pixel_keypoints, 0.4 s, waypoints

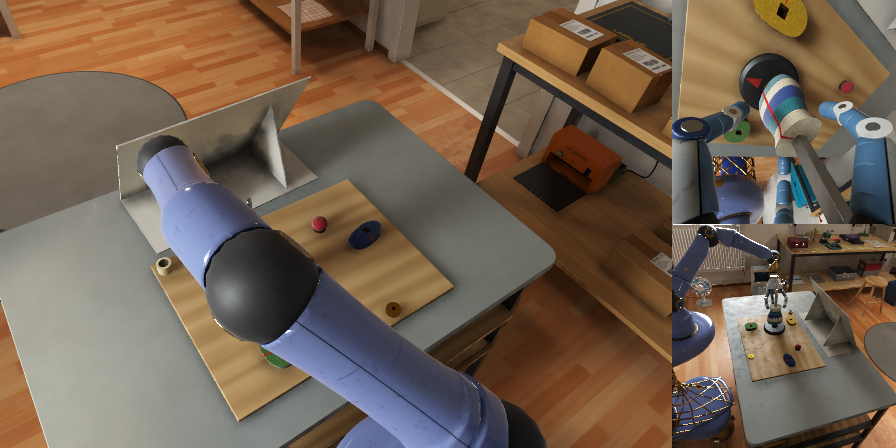R -164 43 889, 25 49 83, 81 -58 10, 88, tips 0 -51 147, 45 26 147, -45 27 147. Base. Camera 861, 6 -66 -74

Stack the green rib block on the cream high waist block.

R364484471367569472425508476t500493500i506503500m495503500 B500500500
